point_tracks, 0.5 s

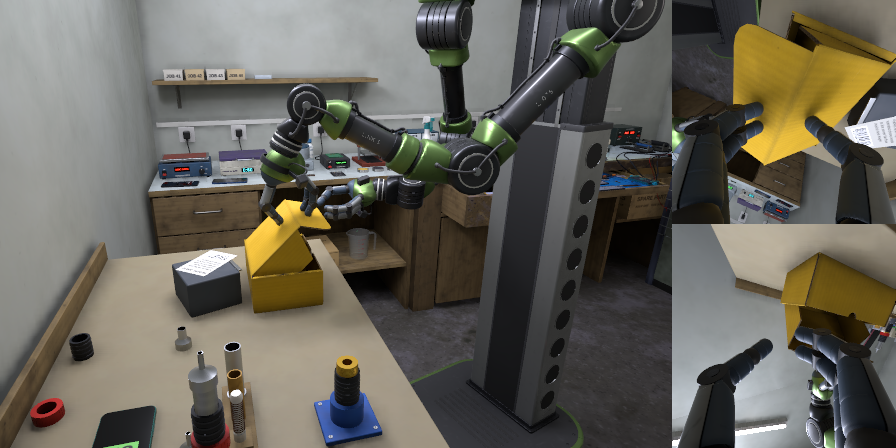R -27 -46 1167, -85 36 -39, 53 56 -64, 24, tips 0 -21 146, 12 20 147, -12 20 146. L -93 -24 962, 11 79 61, -86 38 -33, 45, tips 0 32 145, 12 -31 147, -12 -30 147. Base. Camera 485, 0 -94 -34
0: (363.0, 190.1, 1.214)
1: (320.4, 200.8, 1.182)
2: (329.2, 210.0, 1.153)
3: (0.000, -0.021, 0.146)
4: (0.012, 0.020, 0.147)
5: (-0.012, 0.020, 0.146)
10: (281.4, 163.1, 0.889)
11: (277.7, 217.5, 0.951)
12: (305.1, 206.3, 0.973)
13: (0.000, 0.032, 0.145)
14: (0.012, -0.031, 0.147)
15: (-0.012, -0.030, 0.147)
base: (0.000, 0.000, 0.000)

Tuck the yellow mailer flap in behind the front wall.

0: (363.0, 190.1, 1.214)
1: (320.4, 200.8, 1.182)
2: (329.2, 210.0, 1.154)
4: (0.012, 0.021, 0.147)
10: (291.6, 165.9, 0.895)
11: (278.2, 219.3, 0.951)
12: (306.6, 212.3, 0.977)
14: (0.012, -0.030, 0.147)
15: (-0.012, -0.030, 0.146)
